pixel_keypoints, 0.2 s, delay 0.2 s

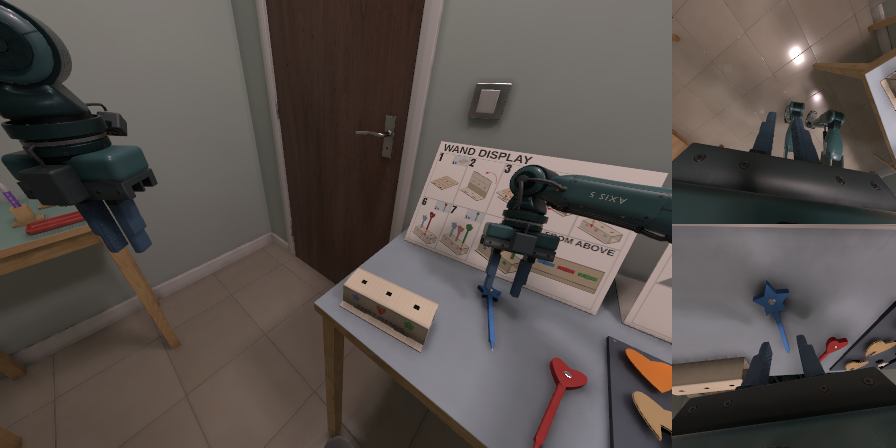R 334 126 471, -20 97 14, 90 24 -37, 36. L -278 23 312, 0 84 54, 100 1 0, 23. Base. Head 0 32. Camera 417, 0 -85 -53

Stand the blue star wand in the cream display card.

R680513500 B500500500
